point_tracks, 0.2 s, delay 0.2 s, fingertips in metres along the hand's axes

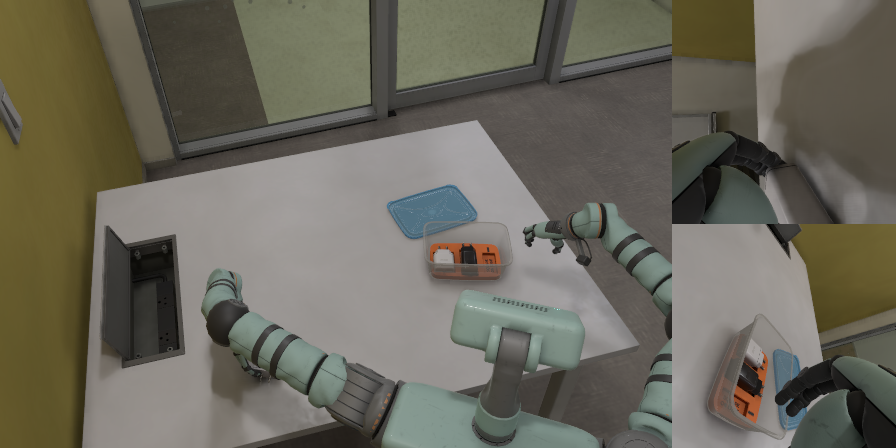R 502 54 1503, 17 47 87, -87 -34 35, 48, tips 13 9 105, 18 69 106, 3 70 105. L -189 333 1533, 65 63 44, 19 -69 70, 69, tips 13 0 105, 17 -81 106, 4 -82 105. Base. Camera 1316, -5 -72 -69
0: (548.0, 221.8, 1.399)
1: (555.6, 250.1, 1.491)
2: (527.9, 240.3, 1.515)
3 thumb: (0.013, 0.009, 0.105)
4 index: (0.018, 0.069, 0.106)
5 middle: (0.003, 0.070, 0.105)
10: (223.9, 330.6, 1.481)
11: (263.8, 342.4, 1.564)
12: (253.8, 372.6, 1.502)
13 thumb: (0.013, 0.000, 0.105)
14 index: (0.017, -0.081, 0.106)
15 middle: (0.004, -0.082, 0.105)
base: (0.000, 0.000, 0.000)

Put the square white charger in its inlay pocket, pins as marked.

3 thumb: (0.012, 0.009, 0.105)
10: (224.2, 319.6, 1.454)
11: (264.2, 334.4, 1.533)
12: (255.1, 359.9, 1.482)
13 thumb: (0.015, -0.036, 0.101)
14 index: (0.017, -0.057, 0.106)
15 middle: (0.004, -0.069, 0.104)
